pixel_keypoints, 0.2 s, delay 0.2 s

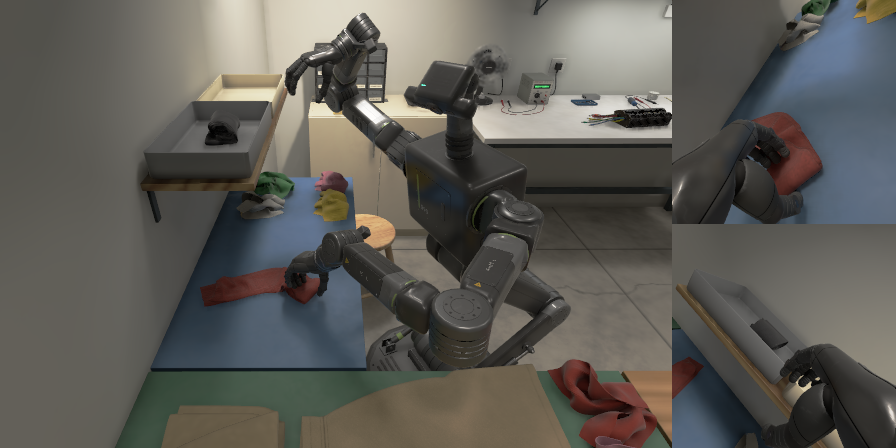R -80 -346 1108, -35 86 37, -85 -12 -51, 62, tips 15 8 124, 21 85 125, 4 85 125, -12 86 121, -27 88 110. L -64 157 1057, -5 81 58, 76 41 -51, 46, tips 15 -17 124, 21 -77 125, 4 -77 125, -13 -78 122, -27 -80 109. Base. Camera 1538, 0 -84 -55

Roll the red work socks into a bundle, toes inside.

R484237500485312502454298498i500501499m500500500r500500500l500500499 L476544507486608506465586509t500500500i500500500m500500500r500500500l500500500 B500500500
